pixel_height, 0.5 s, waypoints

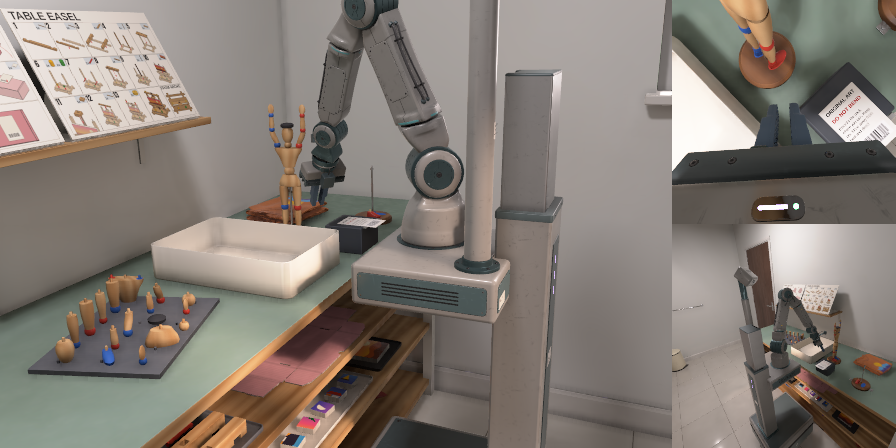R -63 416 1707, -19 88 43, 91 -1 41, 13. Base. Camera 564, -1 27 96, 100 3 0

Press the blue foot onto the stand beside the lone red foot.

R273213155497447498505 B500500500
